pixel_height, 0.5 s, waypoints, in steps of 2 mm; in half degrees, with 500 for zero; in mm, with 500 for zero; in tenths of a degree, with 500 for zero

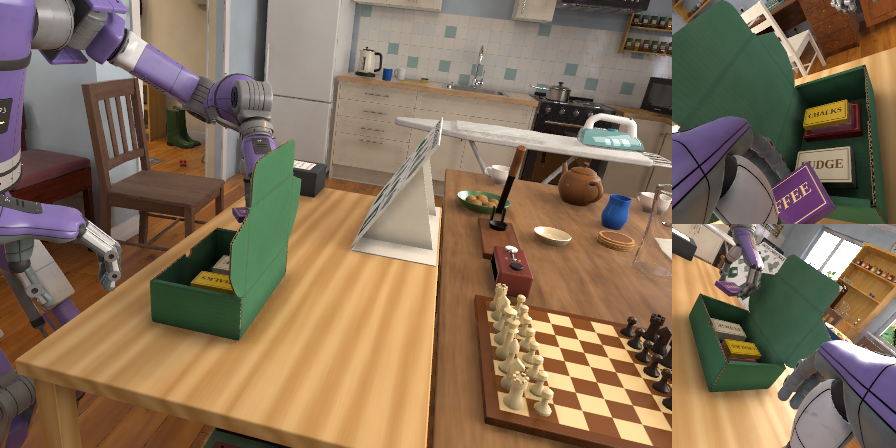R -285 316 520, 22 96 14, 81 -27 52, 52, tips 15 13 125, 21 80 125, 4 80 125, -13 81 122. L -123 330 875, 0 100 0, -40 0 91, 45, tips 16 -15 125, 21 -75 126, 4 -75 126, -13 -75 122. Base. Camera 1230, 4 36 93, 99 -11 0

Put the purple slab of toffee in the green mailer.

R074283457t500500500i500500500m500499500r500500500 L238245427500557500485t499481496i499510499m500505499r500503499 B500500500
